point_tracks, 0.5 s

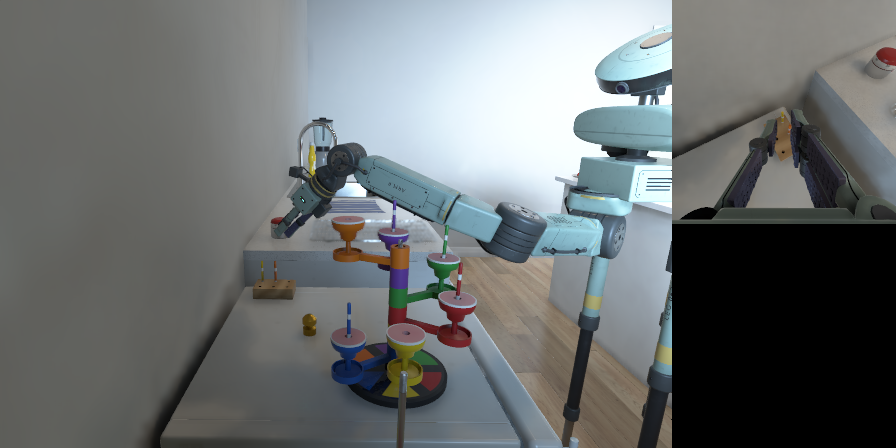R -126 10 1015, -61 60 51, 50 -21 84, 17. Base. Camera 1292, 0 -97 -25
0: (312.1, 195.8, 0.953)
1: (278.7, 228.8, 0.999)
2: (287.8, 225.5, 1.030)
base: (0.000, 0.000, 0.000)

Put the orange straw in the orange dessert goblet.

0: (301.8, 215.5, 0.996)
1: (269.8, 245.9, 1.041)
2: (278.7, 242.2, 1.073)
